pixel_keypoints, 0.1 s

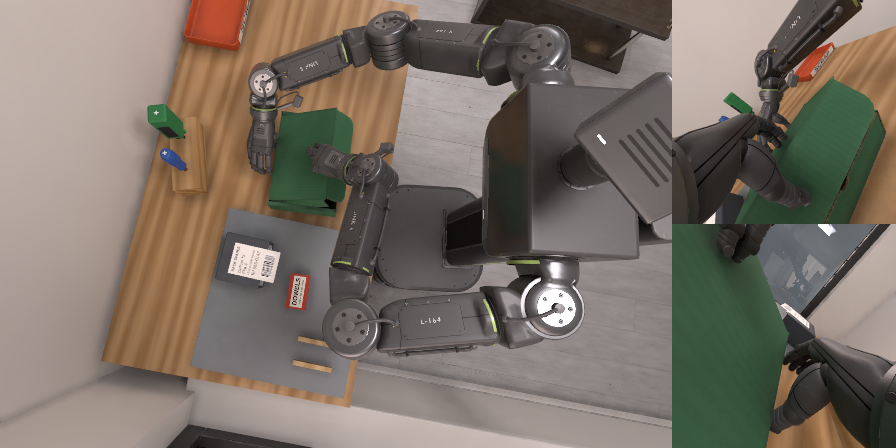R -167 -172 1011, 2 37 93, -21 91 -36, 68, tips 12 -1 104, 18 80 105, 3 79 105, -11 80 102, -24 81 90. L -20 -146 921, -13 5 99, 84 54 8, 66, tips 13 1 104, 20 -81 105, 6 -75 105, -9 -34 55, -18 -33 50. Base. Camera 1865, 2 -13 -99

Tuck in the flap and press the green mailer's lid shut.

R426360500440381499431420501t501500500i500500500m500500500r500500500l500500500 L503399512504424513477395503t499494501i500502501m500503500r500500500l501500499 B500500500
